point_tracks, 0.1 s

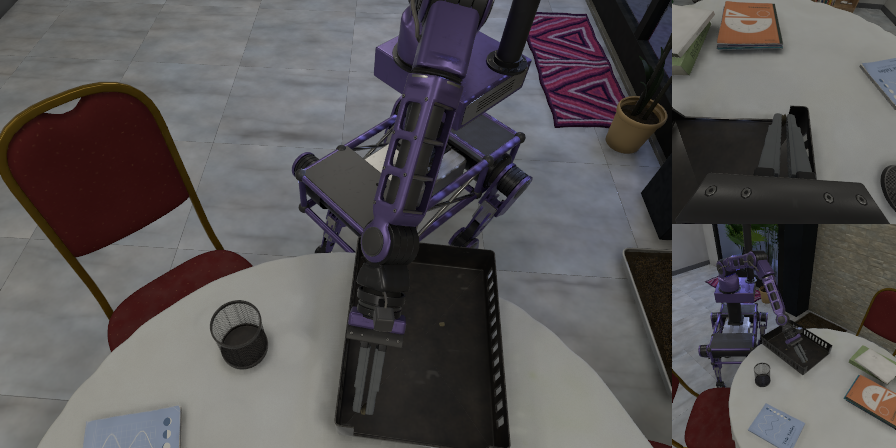R 42 267 707, -15 99 8, -98 -16 11, 7. Camera 799, 0 -60 -80
0: (375.6, 324.2, 0.698)
1: (372.1, 404.4, 0.705)
2: (354.2, 400.8, 0.708)

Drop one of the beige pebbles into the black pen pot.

0: (360.6, 301.5, 0.679)
1: (353.3, 383.1, 0.689)
2: (339.8, 380.1, 0.691)
